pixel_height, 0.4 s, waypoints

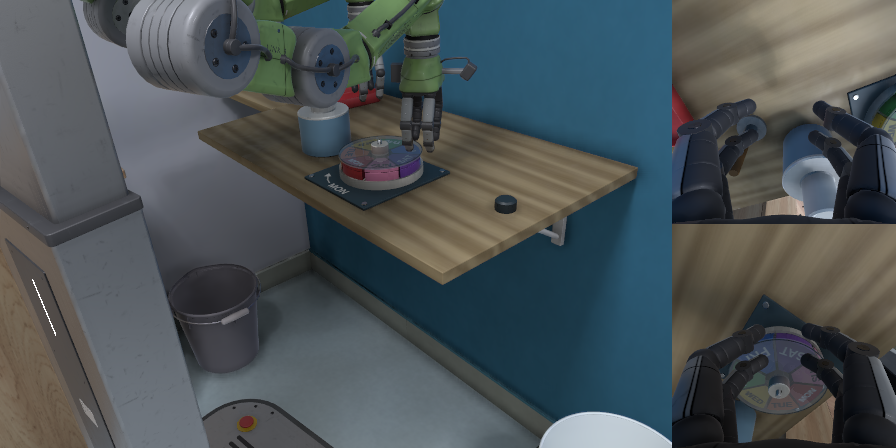R 121 383 973, -1 100 0, -31 0 -95, 36, tips 18 -26 147, 18 26 146, -18 26 146, -18 -26 146. L 35 364 1244, 0 100 0, 20 0 -98, 57, tips 19 37 146, 18 -37 147, -18 -37 147, -18 36 147. Base. Camera 463, -4 49 87, 100 9 0

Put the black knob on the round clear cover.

R494169060500500499505t500498500i500503500m500502500r500497500 L366088100500500500499t500499500i500500500m500500500r500500500 B500500500
